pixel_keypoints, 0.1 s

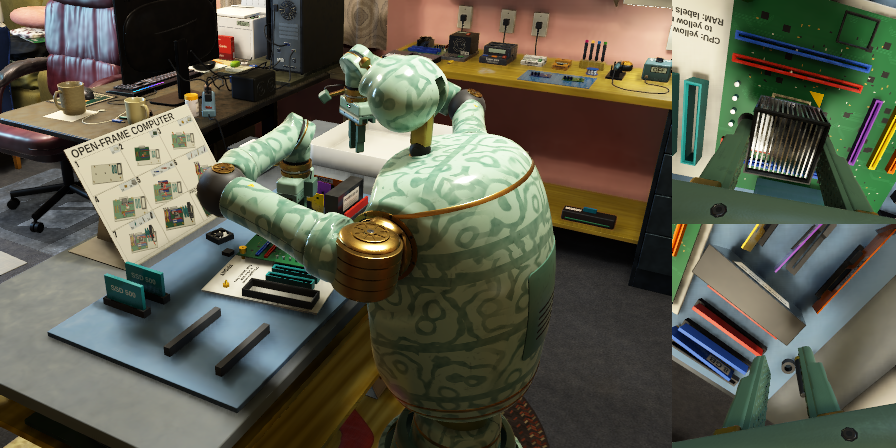R 52 -200 1765, -1 90 44, -43 -40 81, 26. L -89 0 1542, -2 90 43, 31 -40 86, 52. Base. Camera 1595, 2 -90 -44

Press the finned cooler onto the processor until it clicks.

R521313500 L459432505465498502455515508 B500500500
